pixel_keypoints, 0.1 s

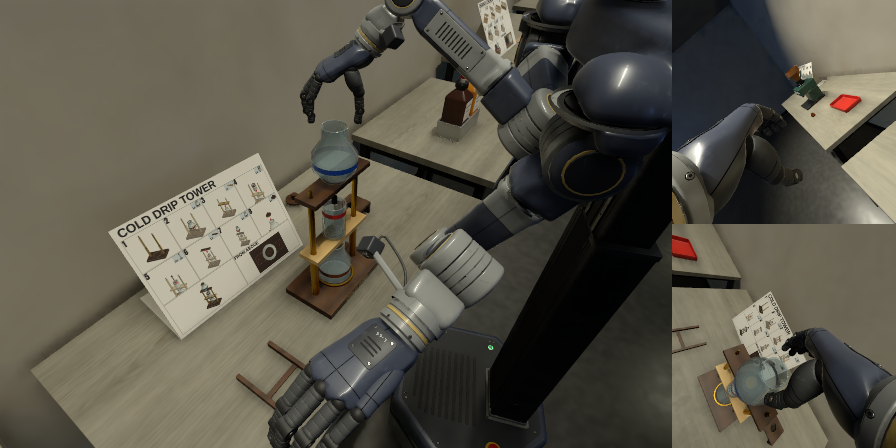R -3 -211 746, -3 76 65, -100 -3 -1, 75, tips 17 2 125, 21 92 126, 3 92 126, -13 104 122, -27 101 104. L -27 217 426, -39 85 36, 68 -1 73, 74, tips 15 -2 124, 21 -91 126, 4 -92 125, -12 -92 122, -28 -93 107. Base. Camera 794, 0 -75 -66

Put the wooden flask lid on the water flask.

R499231488523330489471328489t499499500i500501500m500501500r500496500l499499501 L518671501502767497444813505t500500500i500500500r500500500l500499500 B500500500
